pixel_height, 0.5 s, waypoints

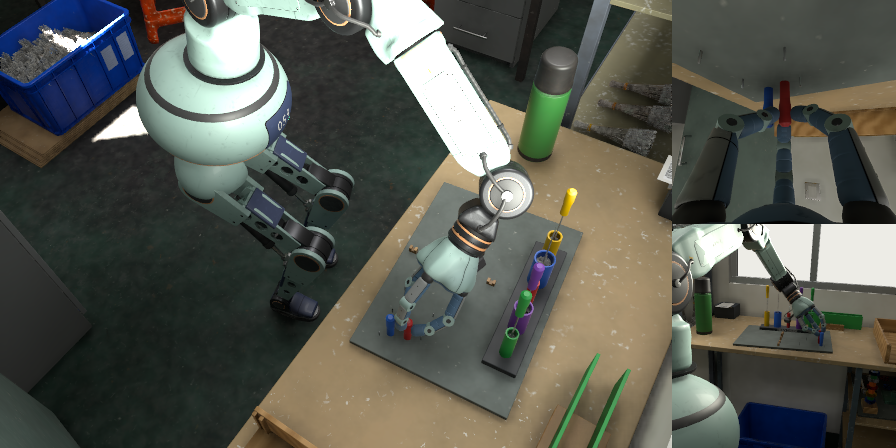R 49 844 431, -56 71 -43, 24 -36 -90, 14, tips 0 -15 147, 15 9 147, -11 6 148. Base. Camera 905, -6 80 59, 100 8 0

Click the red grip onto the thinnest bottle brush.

R407318066500500500486t500508497i489493495m508495494 B500500500
